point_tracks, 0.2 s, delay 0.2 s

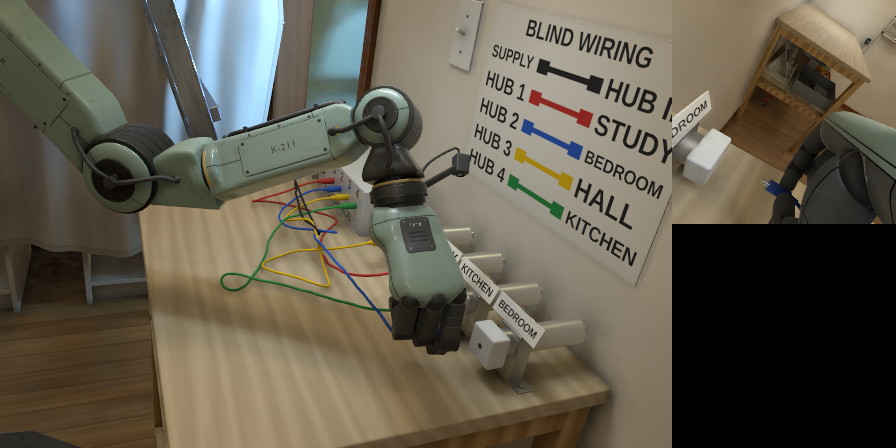R 102 139 680, -4 86 50, 27 50 -83, 0, tips 23 44 128, 25 67 130, 8 54 76, -14 51 68. Base. Camera 1315, 11 -89 -44
0: (433.9, 255.4, 0.620)
1: (417.7, 333.9, 0.689)
2: (424.3, 345.0, 0.672)
3: (0.023, 0.044, 0.128)
4: (0.025, 0.067, 0.130)
5: (0.008, 0.054, 0.076)
6: (-0.014, 0.051, 0.068)
base: (0.000, 0.000, 0.000)

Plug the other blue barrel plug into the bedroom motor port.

0: (464.7, 273.9, 0.636)
1: (439.2, 350.0, 0.702)
2: (445.8, 361.3, 0.686)
3: (0.025, 0.061, 0.121)
4: (0.029, 0.047, 0.115)
5: (0.008, 0.053, 0.076)
